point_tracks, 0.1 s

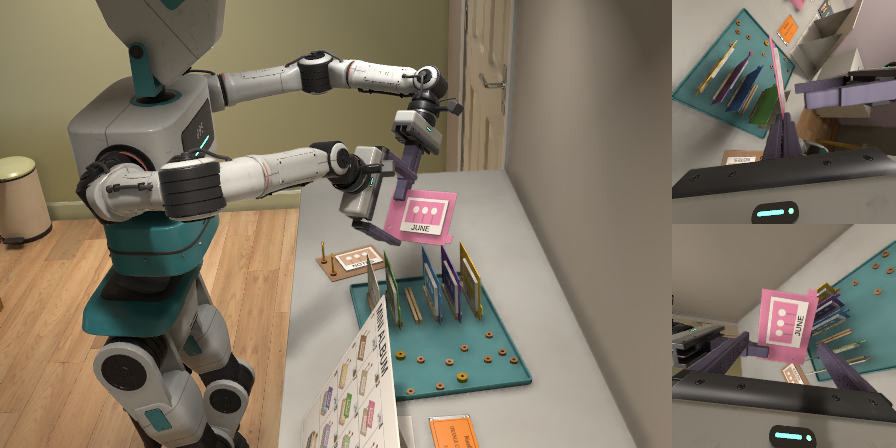R 130 -32 1469, 56 31 77, -26 95 -19, 128. L 137 -59 1536, -26 95 -20, -56 -31 -77, 1. Base. Camera 1761, -6 -87 -49
0: (368.8, 186.3, 1.377)
1: (409.1, 172.6, 1.483)
2: (391.5, 242.3, 1.455)
10: (414.3, 141.6, 1.560)
11: (398.0, 193.0, 1.528)
12: (403.0, 196.5, 1.544)
base: (0.000, 0.000, 0.000)

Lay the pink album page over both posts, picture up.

0: (372.7, 187.9, 1.383)
1: (412.4, 174.4, 1.490)
2: (394.5, 243.9, 1.461)
10: (414.3, 141.7, 1.560)
11: (398.2, 193.1, 1.528)
12: (402.9, 196.4, 1.544)
